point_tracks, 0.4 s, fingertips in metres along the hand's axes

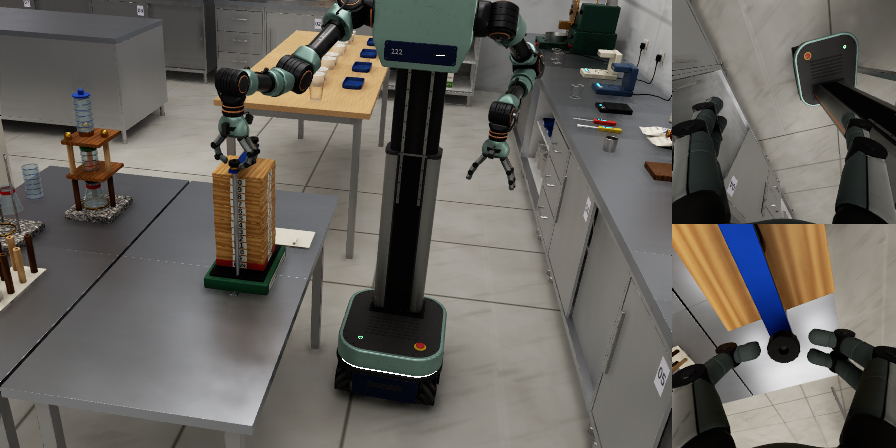R -283 -164 1798, -5 89 45, 90 24 -38, 47, tips 0 -32 129, 12 32 131, -12 31 131. L 525 -149 2186, -4 89 45, -89 -24 39, 126, tips 0 75 145, 12 -74 147, -12 -74 147. Base. Camera 1085, 4 -89 -45
0: (232.5, 123.0, 1.744)
1: (223.6, 161.9, 1.811)
2: (243.6, 166.7, 1.785)
3 thumb: (0.000, -0.032, 0.129)
4 index: (0.012, 0.032, 0.131)
5 middle: (-0.012, 0.031, 0.131)
10: (495.2, 145.8, 2.131)
11: (468.8, 174.6, 2.214)
12: (511.1, 183.9, 2.157)
13 thumb: (0.000, 0.075, 0.145)
14 index: (0.012, -0.074, 0.147)
15 middle: (-0.012, -0.074, 0.147)
base: (0.000, 0.000, 0.000)

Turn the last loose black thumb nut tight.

0: (236.2, 119.0, 1.775)
1: (225.9, 158.5, 1.834)
2: (248.7, 161.0, 1.825)
